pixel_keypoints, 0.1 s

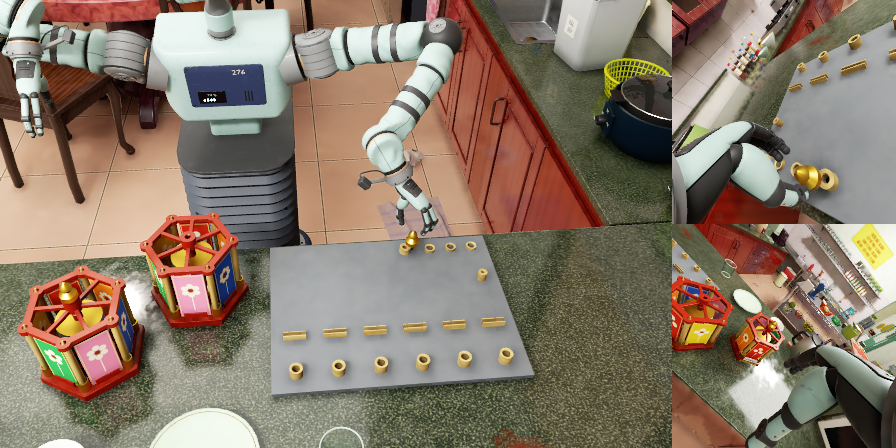R -586 -213 1230, 0 73 68, 8 68 -73, 81, tips 13 -10 103, 18 89 104, 3 90 105. L 174 5 1387, 0 74 68, -85 -36 39, 43, tips 13 -11 105, 18 -67 105, 3 -68 105. Base. Camera 1036, 0 -73 -68

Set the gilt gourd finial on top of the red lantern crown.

R189259500216320500202362500 L580441501564495500587509502t500497500i500502500m500502500 B500500500
